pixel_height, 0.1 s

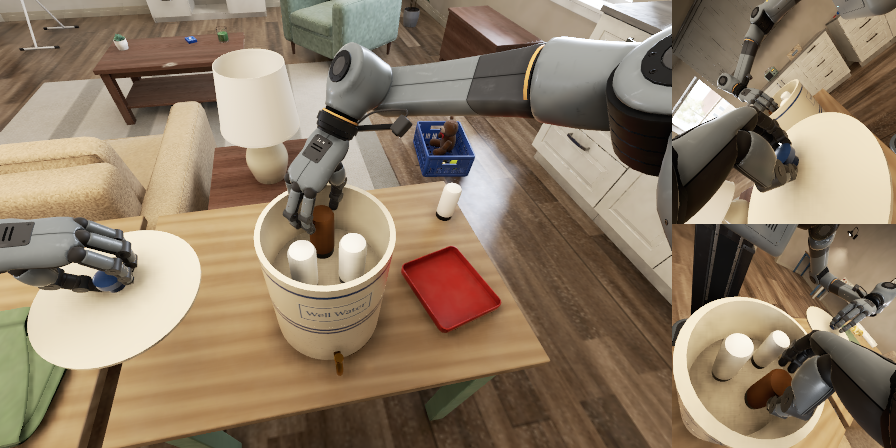R -27 406 377, 0 100 0, -68 0 -73, 49, tips 17 14 124, 27 79 125, 6 80 125, -13 40 67. L -314 388 237, 26 95 17, -91 30 -28, 25, tips 17 -27 123, 25 -68 125, 6 -68 125, -14 -62 121. Camera 679, 0 76 66, 100 0 0

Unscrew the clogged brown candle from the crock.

R320213270500500500483t500510500i499490500m500490500r500500500 L108277293500500500485t503473491i498521493m500512495r500500500
